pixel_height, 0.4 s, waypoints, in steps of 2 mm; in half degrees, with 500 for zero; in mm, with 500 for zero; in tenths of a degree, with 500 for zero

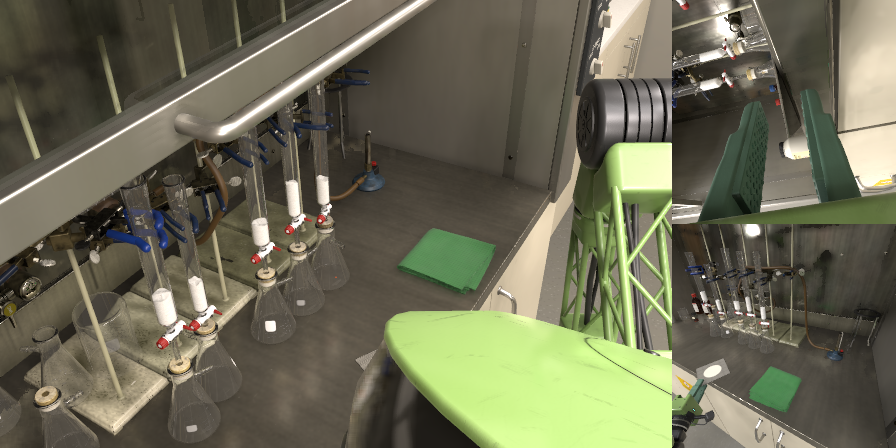R 139 920 809, -100 -3 4, -3 100 0, 26. Base. Camera 1823, -3 59 81, 100 4 0

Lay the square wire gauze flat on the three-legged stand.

R439371451500500500474 B500500500
